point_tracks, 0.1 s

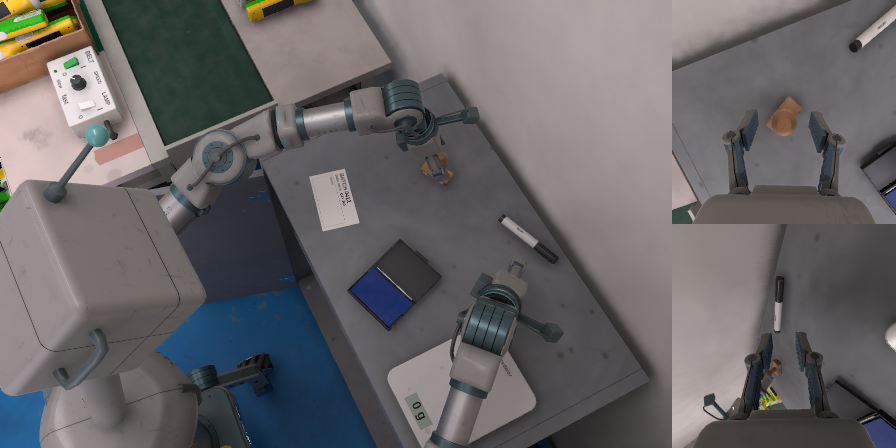R 311 85 1079, 41 -31 86, -36 81 46, 30. L 206 -129 1208, 43 33 84, 6 92 -39, 66. Base. Camera 1554, -3 -39 -92
0: (499.4, 299.8, 0.976)
1: (518.5, 260.0, 1.067)
2: (504.6, 282.0, 1.091)
10: (420.0, 130.2, 1.107)
11: (442.0, 177.2, 1.191)
12: (436.6, 138.9, 1.225)
base: (0.000, 0.000, 0.000)

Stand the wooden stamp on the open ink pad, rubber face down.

0: (499.3, 299.8, 0.976)
1: (518.4, 260.0, 1.067)
2: (504.5, 282.0, 1.091)
10: (421.6, 132.7, 1.116)
11: (443.4, 179.1, 1.200)
12: (438.0, 141.1, 1.234)
